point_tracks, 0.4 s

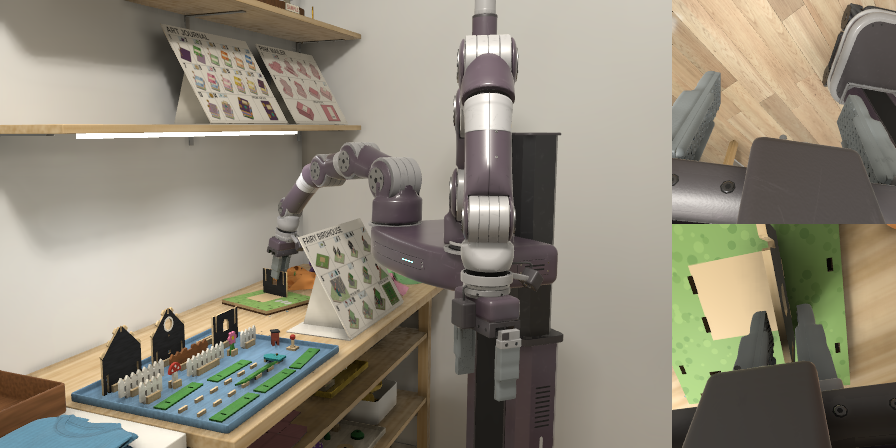R -184 160 2179, -19 93 30, 67 -10 73, 21. L 208 216 956, 1 99 14, -34 -13 93, 94. Base. Camera 550, -1 -99 -14
0: (284.0, 238.1, 2.143)
1: (273.0, 273.8, 2.164)
2: (282.5, 271.8, 2.195)
10: (485.1, 293.0, 0.939)
11: (462.2, 363.2, 1.009)
12: (506.3, 390.8, 0.903)
base: (0.000, 0.000, 0.000)

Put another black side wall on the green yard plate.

0: (284.9, 231.8, 2.136)
1: (273.8, 267.7, 2.157)
2: (283.3, 265.8, 2.188)
10: (485.2, 293.0, 0.939)
11: (462.3, 363.1, 1.009)
12: (506.4, 390.7, 0.903)
